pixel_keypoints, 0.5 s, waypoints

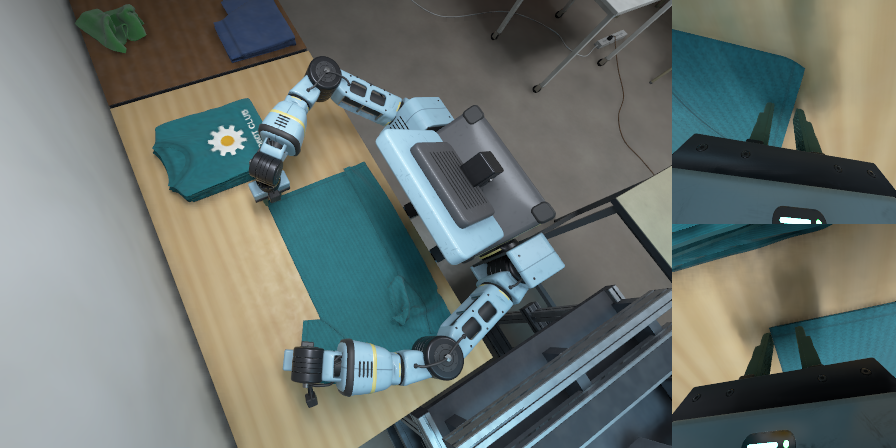R -207 -80 1042, -11 32 94, 88 -40 24, 32. L -87 376 900, -12 33 94, -99 -10 -9, 28. Base. Camera 1005, 12 -32 -94

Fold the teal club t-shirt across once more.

R433440512 L471702515 B499500500
